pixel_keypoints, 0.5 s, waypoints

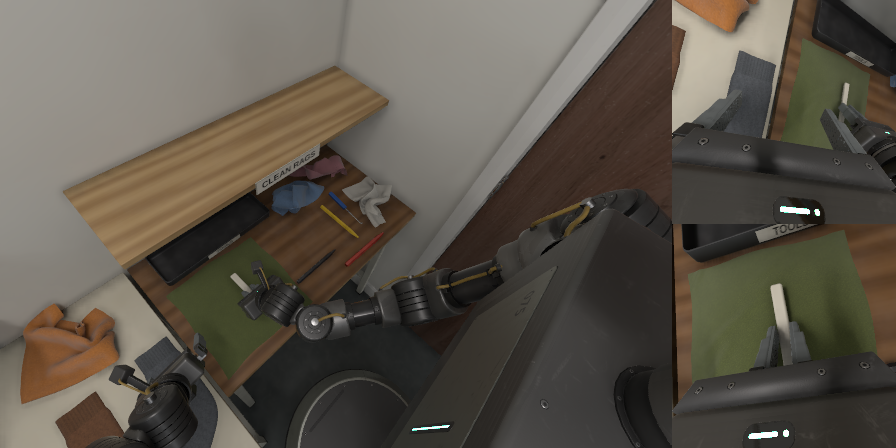R -233 183 865, -57 4 82, 67 -56 49, 17. L -334 286 666, -38 -3 92, 68 -68 26, 110. Camera 868, 13 -56 -82

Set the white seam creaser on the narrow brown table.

R431611508410606510418595504 L335746500
